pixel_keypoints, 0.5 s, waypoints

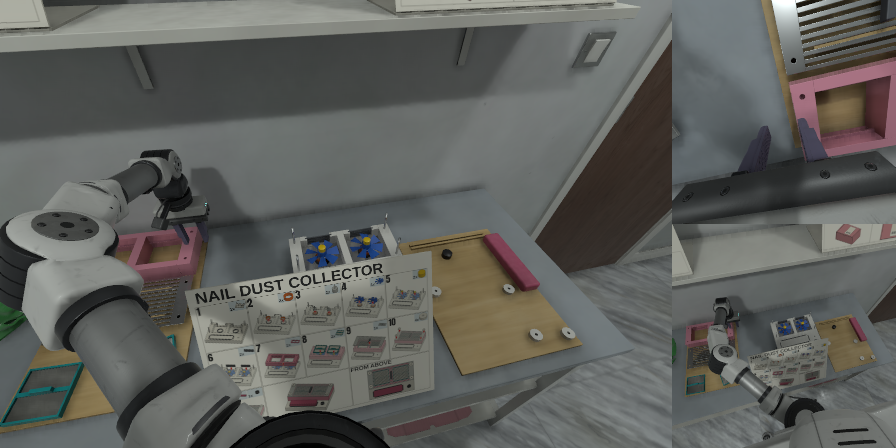R -371 37 791, 0 72 69, -98 12 -13, 39. Base. Camera 673, 0 -72 -70

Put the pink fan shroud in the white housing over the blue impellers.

R343467500 B501590499
